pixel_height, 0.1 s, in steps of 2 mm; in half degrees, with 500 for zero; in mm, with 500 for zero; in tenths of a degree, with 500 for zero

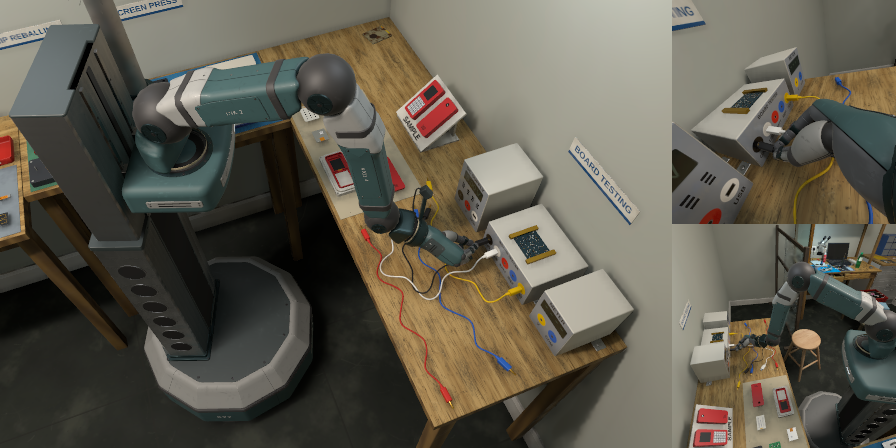R 285 1062 664, 73 53 44, 45 12 -89, 0, tips 11 40 124, 17 52 126, 7 44 65. Base. Camera 1908, -2 83 56, 100 2 0

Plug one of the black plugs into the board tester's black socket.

R472243422500499500500t505509498i501493498m500500501
